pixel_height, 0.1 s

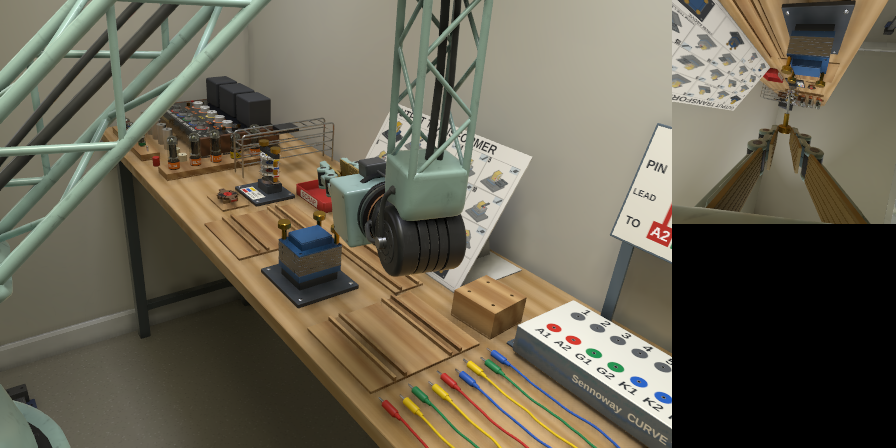R 20 373 943, -28 14 95, -95 10 -29, 23. Camera 639, 2 45 89, 100 -5 0

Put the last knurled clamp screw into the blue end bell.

R316185238510496510495
